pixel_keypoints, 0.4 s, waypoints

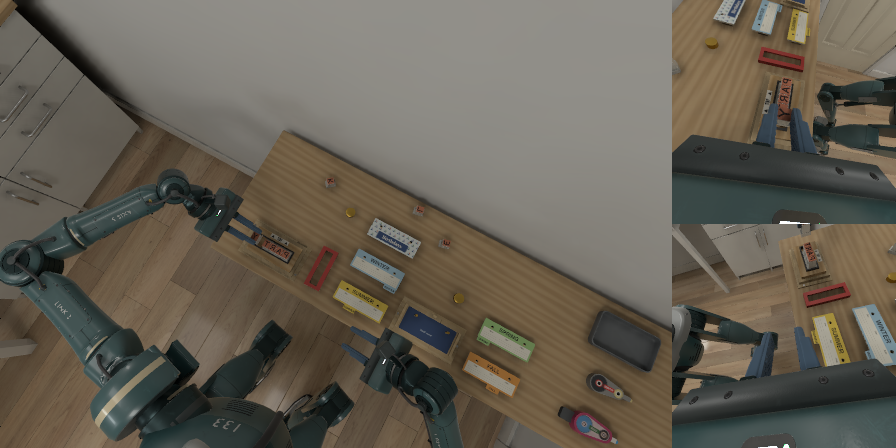R 35 246 854, -67 -23 71, 48 -86 18, 29. L -195 26 941, 67 50 56, -48 86 -19, 18. Base. Camera 1014, 0 -21 -98

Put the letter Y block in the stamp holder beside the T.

R559711500 L378480527416526526423511524 B500500500
